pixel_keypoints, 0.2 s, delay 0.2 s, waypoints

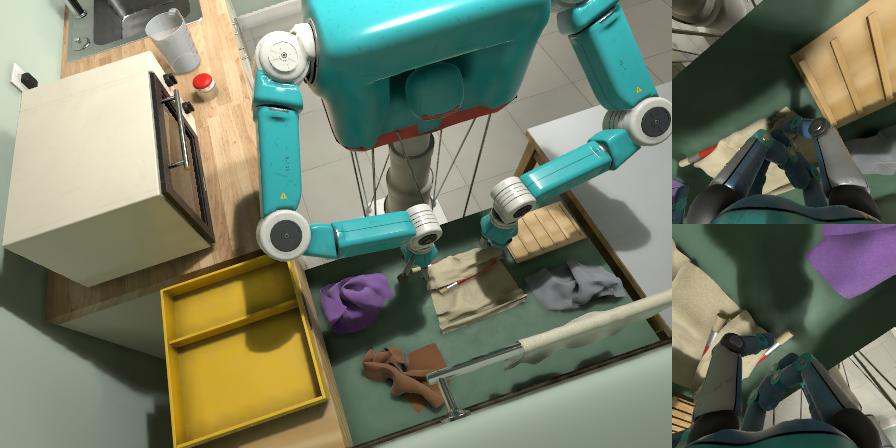R 208 101 1023, 14 46 88, -25 -84 48, 33, tips 0 -23 123, -17 0 78, 0 23 123, 11 0 101. L 397 45 1025, 14 46 88, 85 -50 13, 4, tips 0 7 120, -18 0 77, 0 -10 123, 11 0 98. Base. Camera 1773, -14 -46 -88

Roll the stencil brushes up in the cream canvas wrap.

R582535524583574523577551519t500500500i500500501m500499500r503500497 L662500520657526518647535517t500500500i500500503m500500500r504500495 B500500500
